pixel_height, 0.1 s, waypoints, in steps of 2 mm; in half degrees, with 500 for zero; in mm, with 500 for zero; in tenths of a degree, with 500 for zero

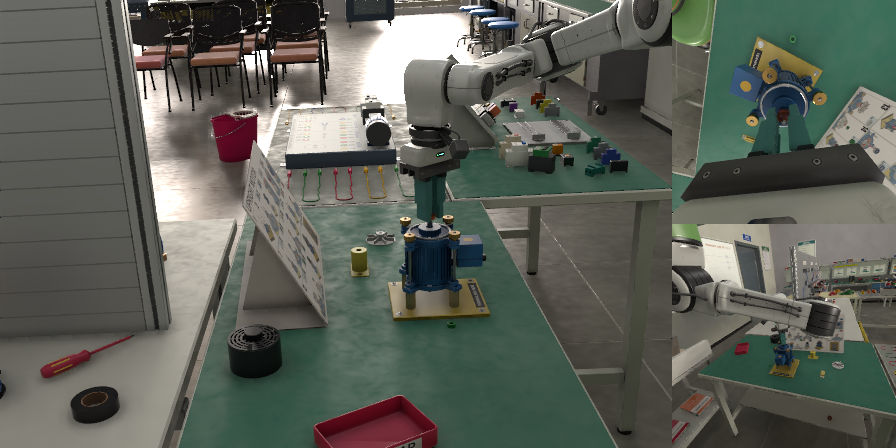R 140 459 1241, -1 100 1, -81 0 -58, 17. Base. Camera 1369, -2 36 93, 100 5 0

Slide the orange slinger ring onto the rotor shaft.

R429215451499500500483 B500500500
